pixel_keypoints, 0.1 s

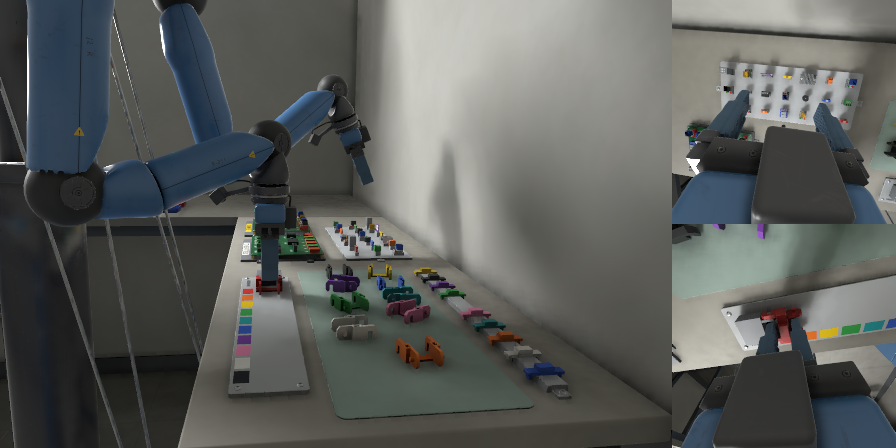R -117 83 895, -2 98 17, 15 17 -97, 22. L 73 -129 1308, 36 87 33, 7 33 -94, 94. Base. Camera 278, 2 -98 -17

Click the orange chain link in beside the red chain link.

R437457485438551506436568464 L511359500 B500500500
